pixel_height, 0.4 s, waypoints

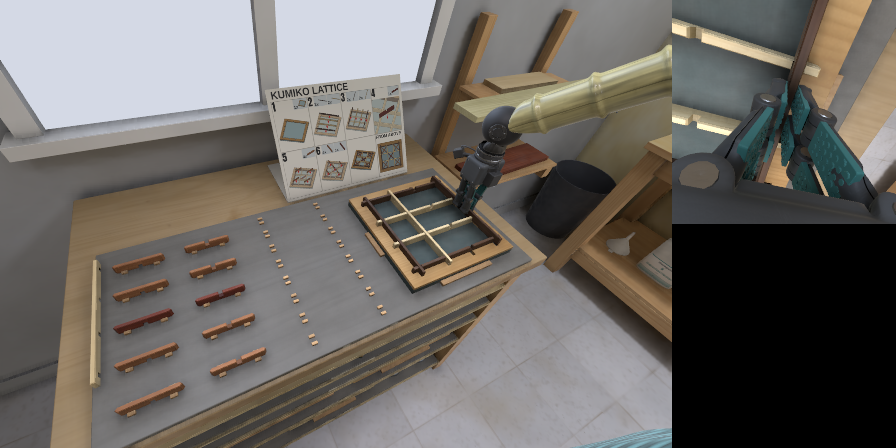R 402 557 642, 0 100 -1, 90 1 44, 7. Base. Camera 621, 6 72 69, 100 -8 0

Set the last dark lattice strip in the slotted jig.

R462204055500500500493 B500500500
